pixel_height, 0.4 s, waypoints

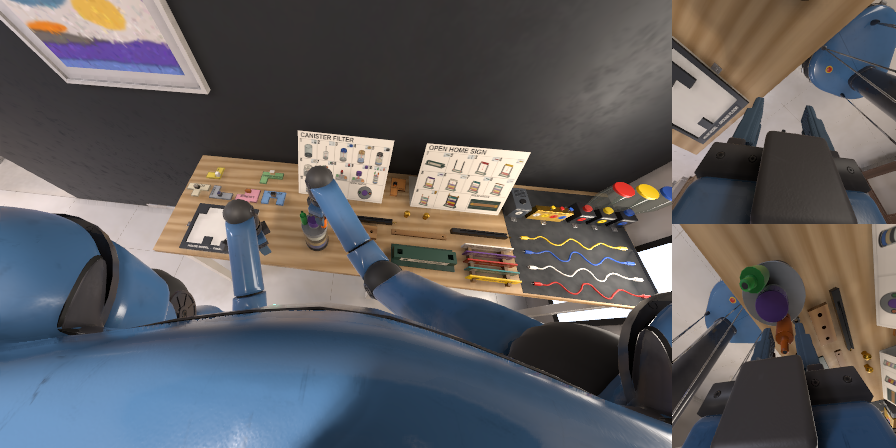R -48 720 398, 0 100 0, 42 0 91, 32. L -261 746 304, 0 100 0, 52 0 -86, 56. Base. Camera 947, 0 89 46, 100 0 0

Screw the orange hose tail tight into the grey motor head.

R322217228500390500500 L262243201 B500500500
